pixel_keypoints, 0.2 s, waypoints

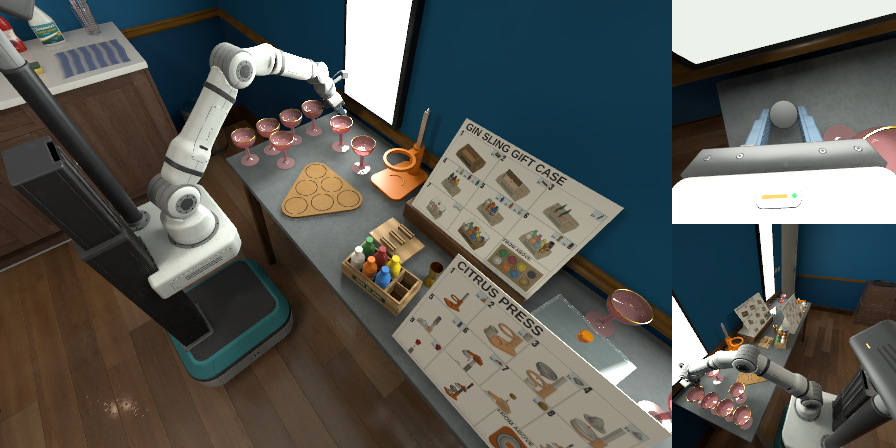R 22 -470 1347, 42 35 84, 48 69 -53, 38. Base. Camera 857, 0 -62 -79

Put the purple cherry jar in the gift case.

R492303500502329498507337503 B500500500
